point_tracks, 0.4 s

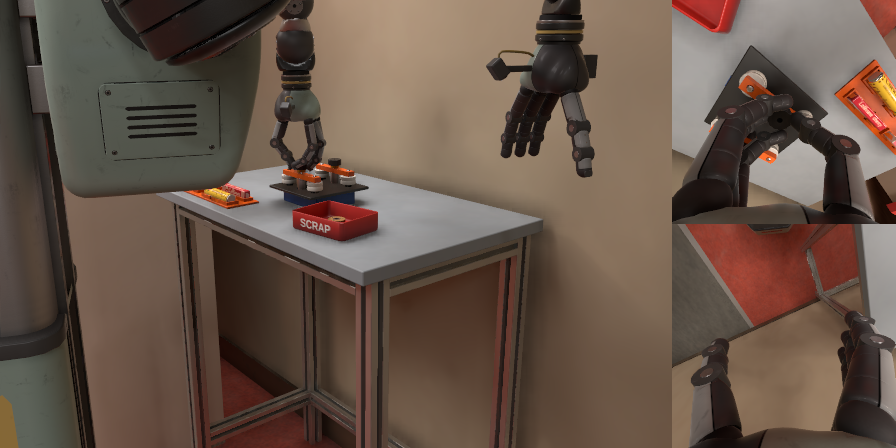R 291 -94 914, 1 96 28, -29 -26 92, 126, tips 0 -75 145, 23 74 147, 0 74 147, -23 74 147. L -75 -126 1365, 2 96 28, -96 -6 27, 21, tips 0 15 143, 23 0 140, 0 -23 147, -23 -2 140. Base. Camera 353, -1 -96 -28
0: (555.9, 63.1, 0.881)
1: (582.6, 163.3, 0.847)
2: (519.7, 145.2, 0.982)
3: (0.000, -0.075, 0.145)
4: (0.023, 0.074, 0.147)
5: (0.000, 0.074, 0.147)
6: (-0.023, 0.074, 0.147)
10: (296.1, 101.5, 1.332)
11: (288.5, 160.8, 1.371)
12: (307.6, 161.5, 1.360)
13: (0.000, 0.015, 0.143)
14: (0.023, 0.000, 0.140)
15: (0.000, -0.023, 0.147)
16: (-0.023, -0.002, 0.140)
base: (0.000, 0.000, 0.000)

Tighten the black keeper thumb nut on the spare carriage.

0: (556.8, 63.5, 0.881)
1: (583.4, 163.7, 0.847)
2: (520.4, 145.6, 0.981)
10: (298.4, 100.9, 1.331)
11: (297.9, 159.6, 1.376)
12: (302.4, 161.8, 1.352)
13: (0.000, 0.009, 0.141)
14: (0.023, -0.009, 0.144)
15: (0.000, -0.009, 0.144)
16: (-0.023, -0.011, 0.144)
